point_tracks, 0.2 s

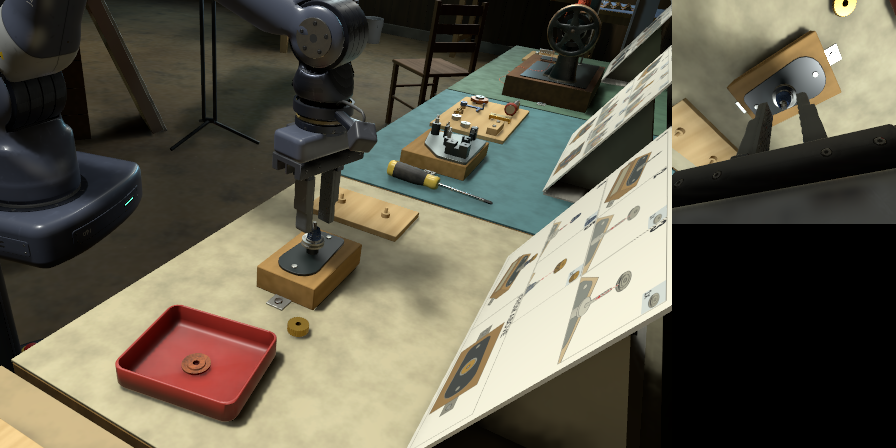R -26 -9 700, -8 87 48, -67 31 -67, 30. Camera 424, 9 -87 -49
0: (321.2, 124.8, 0.643)
1: (327.9, 210.1, 0.717)
2: (300.4, 221.8, 0.683)

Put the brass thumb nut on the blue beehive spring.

0: (322.0, 113.3, 0.628)
1: (330.2, 201.2, 0.703)
2: (298.8, 213.6, 0.667)
